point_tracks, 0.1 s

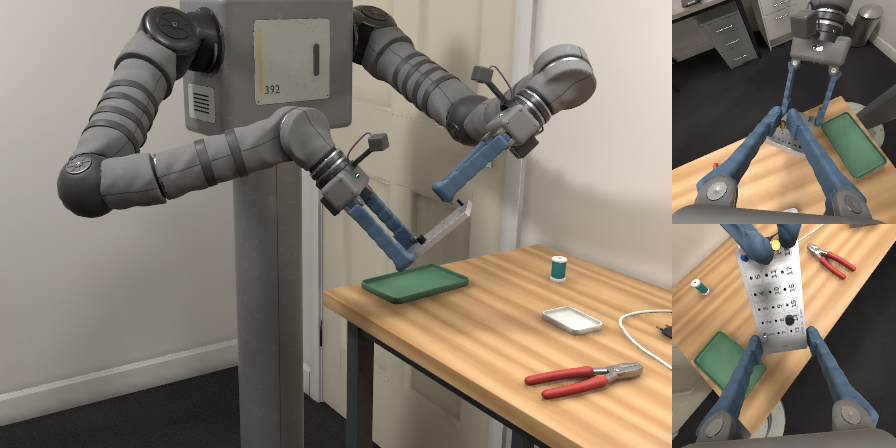R 110 42 1285, 68 73 7, -22 29 -93, 69. L 166 -52 1233, -73 69 0, -5 -4 100, 7. Camera 522, 0 -96 -28
0: (353.4, 193.5, 1.277)
1: (408.5, 240.7, 1.327)
2: (400.7, 258.5, 1.244)
10: (501.7, 134.6, 1.234)
11: (442.7, 188.9, 1.247)
12: (445.9, 188.9, 1.220)

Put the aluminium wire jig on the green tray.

0: (351.6, 192.9, 1.276)
1: (406.8, 240.7, 1.321)
2: (400.7, 255.7, 1.246)
10: (503.1, 138.3, 1.234)
11: (444.1, 192.5, 1.248)
12: (447.5, 192.7, 1.220)
